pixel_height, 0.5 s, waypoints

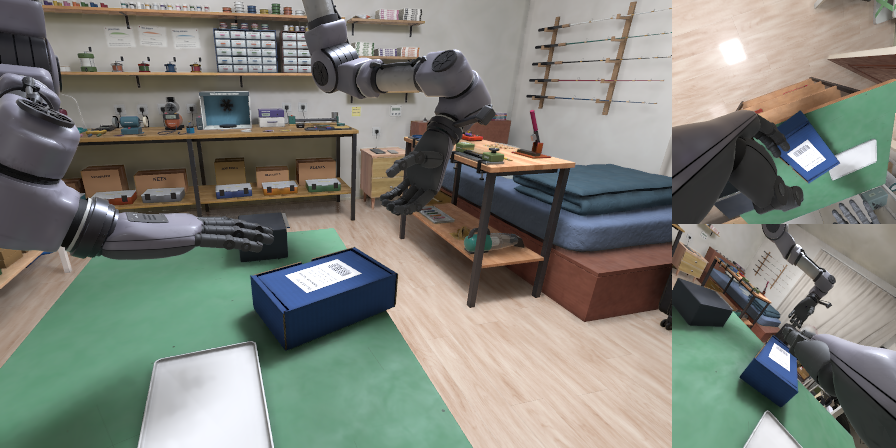R -178 254 432, 31 93 18, 77 -36 53, 29, tips 55 104 74, 30 143 97, 5 153 102, -20 144 98, -44 122 86. L 102 175 607, -82 21 -53, -17 -98 -12, 50, tips 15 -14 124, 23 -79 125, 5 -79 125, -14 -79 121, -35 -79 109. Base. Camera 358, 0 36 93, 100 0 0

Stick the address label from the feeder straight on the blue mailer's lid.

done
